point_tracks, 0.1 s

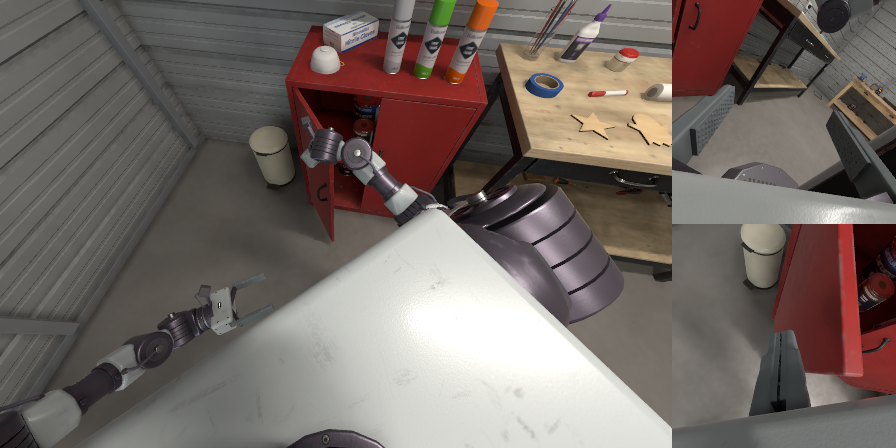R -76 -250 769, -23 -26 94, 72 -70 -2, 0. L -203 193 637, 90 -35 26, 43 56 -71, 104. Camera 1407, 0 -46 -89
0: (318.6, 148.4, 0.656)
1: (310.9, 152.2, 0.769)
2: (315.0, 148.1, 0.769)
10: (219.8, 310.0, 0.605)
11: (268.1, 309.2, 0.593)
12: (259.4, 275.1, 0.681)

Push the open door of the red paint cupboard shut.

0: (318.3, 141.9, 0.663)
1: (310.7, 145.9, 0.776)
2: (315.1, 142.2, 0.775)
10: (219.8, 310.1, 0.605)
11: (268.2, 309.3, 0.593)
12: (259.4, 275.1, 0.680)
